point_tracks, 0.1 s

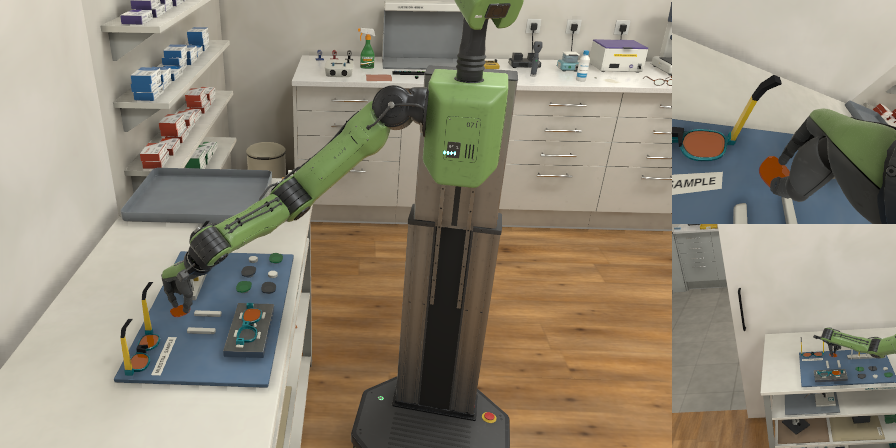R -372 192 1468, -3 88 48, -81 -30 50, 11, tips 14 27 125, 16 62 126, 7 44 66, -10 42 59. Base. Camera 915, 1 -89 -46
0: (174.2, 261.0, 1.411)
1: (183.3, 306.1, 1.461)
2: (174.3, 301.3, 1.476)
3: (0.014, 0.027, 0.125)
4: (0.016, 0.062, 0.126)
5: (0.007, 0.044, 0.066)
6: (-0.010, 0.042, 0.059)
base: (0.000, 0.000, 0.000)

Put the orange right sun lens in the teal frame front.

0: (182.2, 262.7, 1.394)
1: (189.6, 306.9, 1.448)
2: (182.8, 304.4, 1.455)
3: (0.016, 0.033, 0.123)
4: (0.016, 0.057, 0.125)
